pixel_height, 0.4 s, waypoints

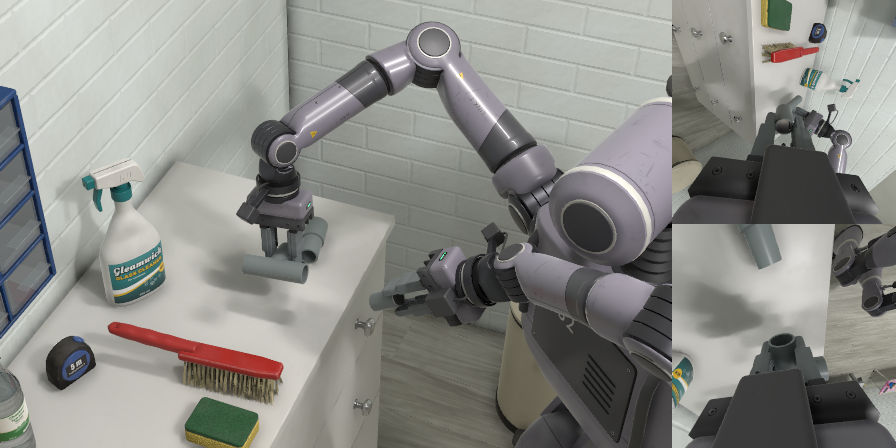R -81 1231 1341, 4 99 -17, 94 -9 -33, 32. L 92 1098 1118, -71 59 39, -52 -81 28, 26. Camera 1325, 0 65 76, 100 0 0

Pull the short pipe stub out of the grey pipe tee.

R276257071512460509490 L399296227500500500475
